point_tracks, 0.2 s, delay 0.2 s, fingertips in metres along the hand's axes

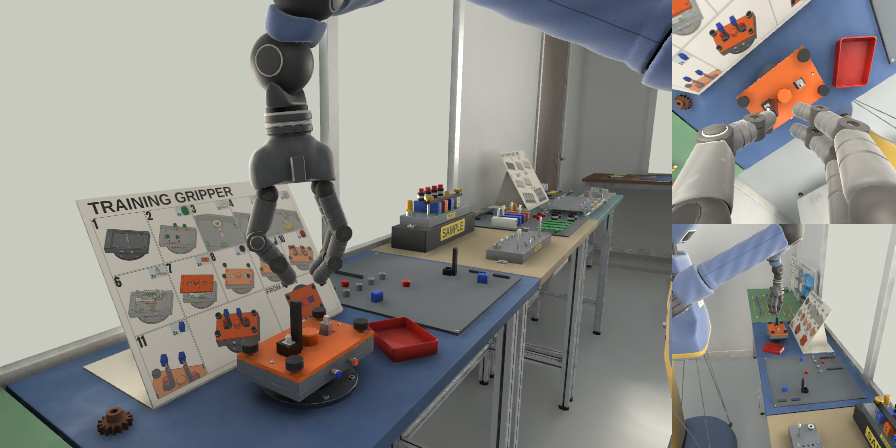R -44 59 618, 8 97 22, 97 -13 22, 19, tips 0 -22 177, 15 20 178, -15 20 178. Base. Camera 342, -1 -98 -19
0: (293.2, 178.7, 0.592)
1: (287.8, 269.3, 0.614)
2: (316.4, 264.9, 0.623)
3 thumb: (0.000, -0.022, 0.177)
4 index: (0.015, 0.020, 0.178)
5 middle: (-0.015, 0.020, 0.178)
base: (0.000, 0.000, 0.000)

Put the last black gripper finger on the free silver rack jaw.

0: (332.3, 178.2, 0.670)
1: (325.9, 258.7, 0.692)
2: (351.5, 255.1, 0.700)
4 index: (0.015, 0.021, 0.178)
base: (0.000, 0.000, 0.001)
